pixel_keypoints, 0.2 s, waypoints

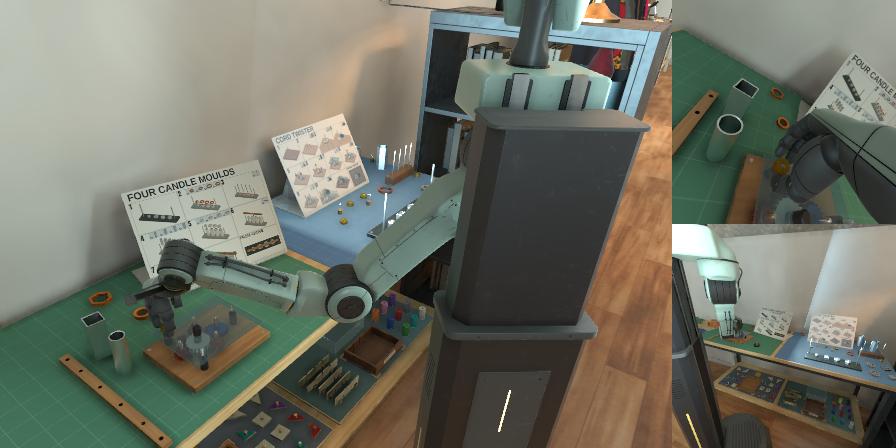R -388 229 1120, -3 88 47, -57 -40 72, 26, tips 18 33 148, 31 78 150, 7 79 149, -13 50 71. Base. Camera 821, 3 -88 -47

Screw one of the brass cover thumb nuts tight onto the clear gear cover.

R322584501338655504322641498t500500500i500500500m501500500r500499507 B500500500
